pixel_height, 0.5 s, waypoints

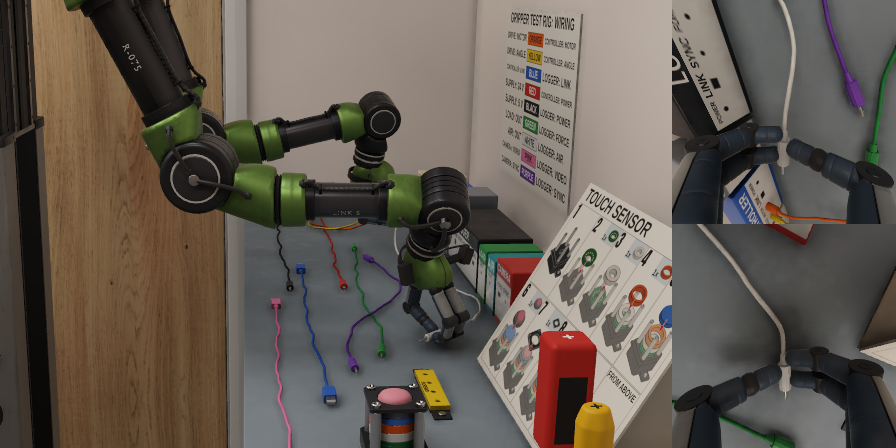R 163 518 1408, 21 98 -1, 54 -12 -83, 4, tips 0 -11 125, 12 10 130, -12 11 130. L 131 462 1901, 48 87 10, -87 45 22, 4, tips 0 11 126, 12 -10 129, -12 -11 130. Base. Camera 527, 0 23 97, 100 -1 0

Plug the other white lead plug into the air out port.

R438285087484449462496t500507496i500493496m500492496 L403208120524561501496t500491495i500508495m500510495 B500500500
